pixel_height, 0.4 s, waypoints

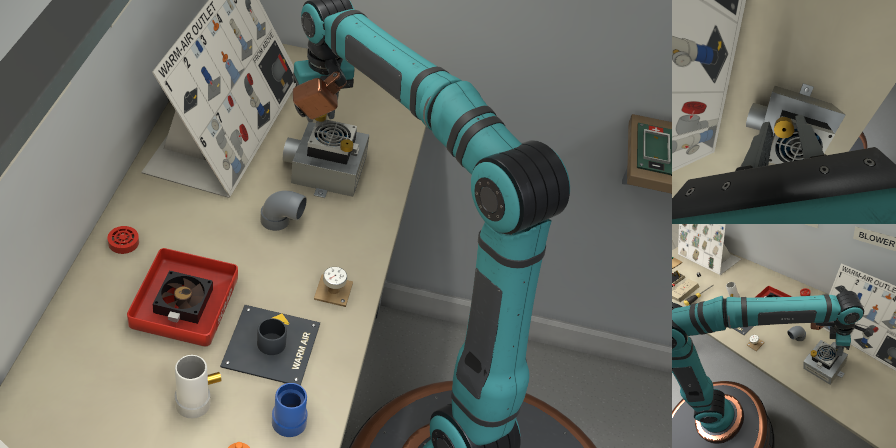R 64 1214 1503, 0 100 0, 95 0 30, 33. Camera 1326, 6 71 70, 100 -8 0

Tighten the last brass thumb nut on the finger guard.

R320112113500534500467
